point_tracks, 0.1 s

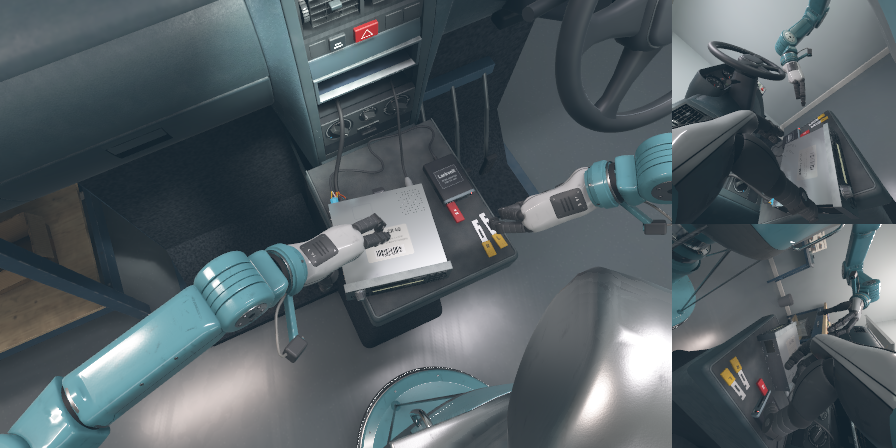R 294 -21 738, -16 -5 99, -90 42 -13, 39, tips 15 11 116, 15 85 119, 6 44 74. L 26 54 667, 27 20 94, -73 68 6, 96, tips 15 12 123, 21 -105 124, 4 -106 126. Base. Camera 804, -7 -37 -93
0: (561.9, 212.1, 0.620)
1: (528.8, 202.8, 0.742)
2: (498.4, 217.6, 0.734)
3: (0.015, 0.011, 0.116)
4: (0.015, 0.085, 0.119)
5: (0.006, 0.044, 0.074)
10: (330.0, 246.7, 0.554)
11: (324.0, 285.0, 0.671)
12: (381.4, 232.7, 0.664)
13: (0.015, 0.012, 0.123)
14: (0.021, -0.105, 0.124)
15: (0.004, -0.106, 0.126)
base: (0.000, 0.000, 0.000)

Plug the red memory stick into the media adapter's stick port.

0: (566.5, 210.5, 0.619)
1: (534.3, 200.6, 0.741)
2: (500.5, 217.1, 0.733)
3: (0.015, 0.005, 0.123)
4: (0.015, 0.088, 0.124)
5: (0.006, 0.043, 0.073)
10: (319.5, 245.3, 0.534)
11: (315.2, 285.1, 0.650)
12: (374.3, 231.2, 0.643)
14: (0.021, -0.106, 0.125)
15: (0.004, -0.107, 0.126)
